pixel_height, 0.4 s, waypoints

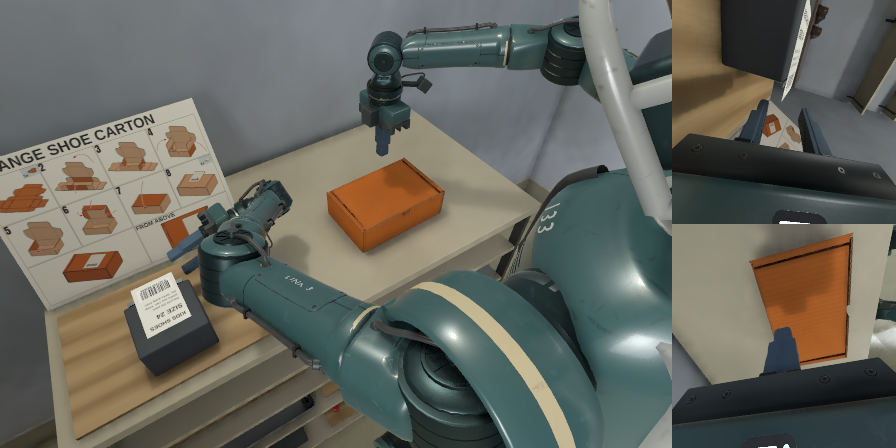R 77 544 721, 0 100 -2, 53 -2 -85, 0. L -318 602 474, -82 23 -53, -20 -97 -13, 40. Base. Camera 696, -3 73 68, 100 4 0

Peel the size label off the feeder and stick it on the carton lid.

R382148152501500500500 L171268092501501499490 B500500500
